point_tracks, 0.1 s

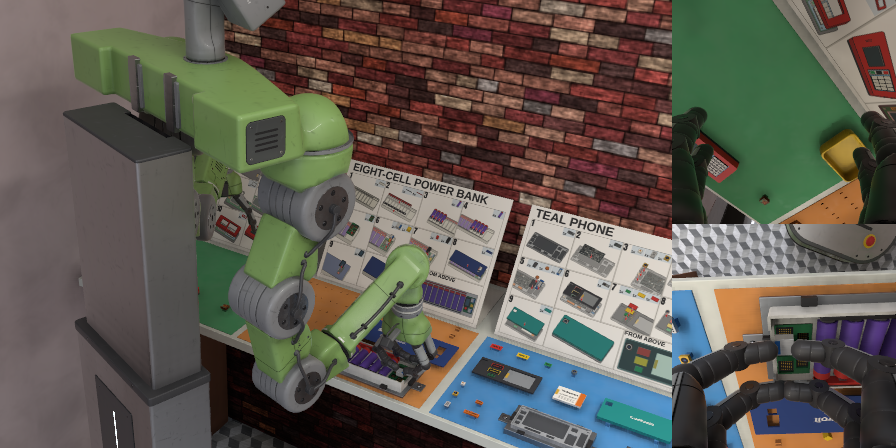R 140 288 1659, 3 83 55, -86 -26 45, 9, tips 18 -12 131, 18 13 131, -18 6 129, -18 -6 130. L -277 6 2026, -4 90 44, 96 -10 27, 126, tips 18 74 147, 18 -74 147, -18 -74 147, -18 74 147. Base. Camera 1029, 4 -89 -45
0: (405.6, 320.2, 1.593)
1: (411.1, 368.7, 1.653)
2: (398.2, 363.7, 1.666)
3: (0.018, -0.012, 0.131)
4: (0.018, 0.013, 0.131)
5: (-0.018, 0.006, 0.129)
6: (-0.018, -0.006, 0.130)
10: (221.0, 180.5, 1.973)
11: (251.5, 222.6, 2.046)
12: (192.3, 228.4, 2.006)
13: (0.018, 0.074, 0.147)
14: (0.018, -0.074, 0.147)
15: (-0.018, -0.074, 0.147)
16: (-0.018, 0.074, 0.147)
base: (0.000, 0.000, 0.000)

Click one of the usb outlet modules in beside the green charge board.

0: (405.2, 322.8, 1.596)
1: (408.5, 370.3, 1.658)
2: (399.6, 367.0, 1.667)
3: (0.018, -0.007, 0.127)
4: (0.018, 0.005, 0.126)
5: (-0.018, -0.001, 0.126)
6: (-0.018, 0.001, 0.126)
